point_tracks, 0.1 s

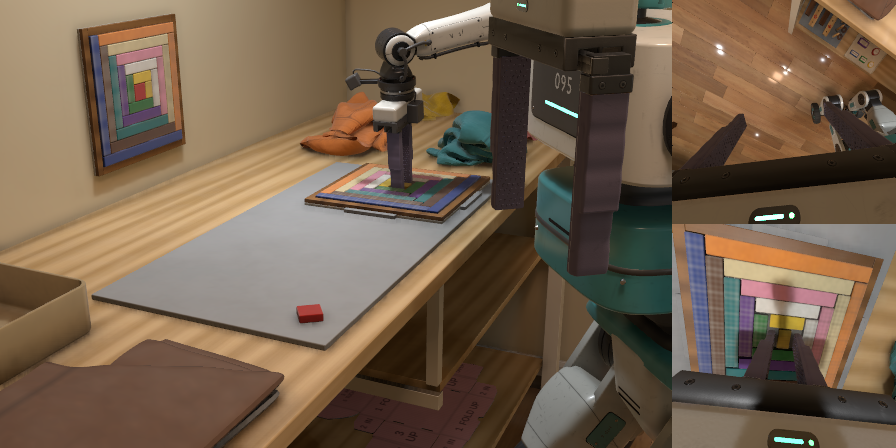R 127 -85 1664, 8 90 43, 45 -41 79, 30. L 149 -2 619, 2 94 33, -19 -32 93, 128. Base. Camera 507, -2 -94 -33
0: (397.9, 119.5, 1.613)
1: (395.7, 183.8, 1.644)
2: (405.8, 174.2, 1.683)
10: (553.2, 51.0, 0.580)
11: (504.7, 190.6, 0.688)
12: (590.5, 257.2, 0.551)
base: (0.000, 0.000, 0.000)

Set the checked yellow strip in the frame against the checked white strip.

0: (396.0, 120.8, 1.604)
1: (395.7, 184.2, 1.644)
2: (405.7, 172.7, 1.682)
10: (553.9, 50.5, 0.579)
11: (505.2, 190.2, 0.688)
12: (591.2, 256.8, 0.550)
